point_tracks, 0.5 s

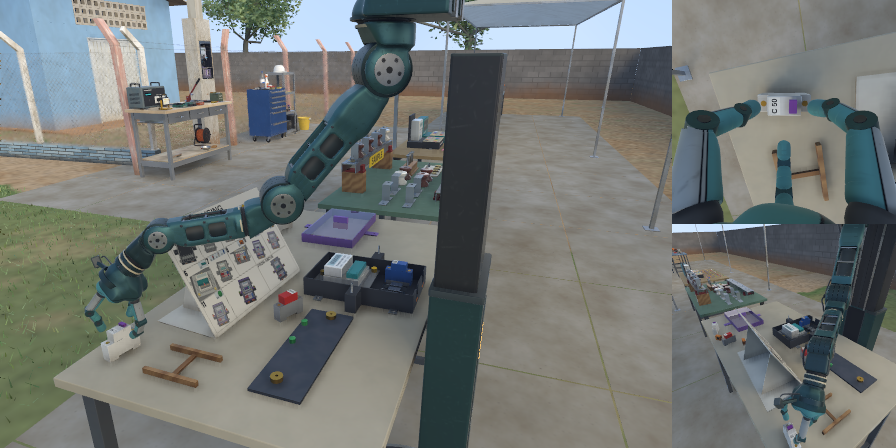R -484 224 1034, -23 85 47, 87 -4 50, 63, tips 0 -40 152, 35 20 153, -34 20 152. Base. Camera 646, 0 -94 -34
0: (121.9, 280.0, 0.978)
1: (100.5, 324.9, 1.013)
2: (141.0, 319.4, 1.055)
3: (0.000, -0.040, 0.152)
4: (0.035, 0.020, 0.153)
5: (-0.034, 0.020, 0.152)
base: (0.000, 0.000, 0.000)

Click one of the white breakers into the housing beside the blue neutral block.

0: (124.0, 291.3, 0.988)
1: (102.8, 335.3, 1.023)
2: (142.6, 329.6, 1.065)
3: (0.000, -0.041, 0.152)
4: (0.036, 0.021, 0.153)
5: (-0.034, 0.020, 0.153)
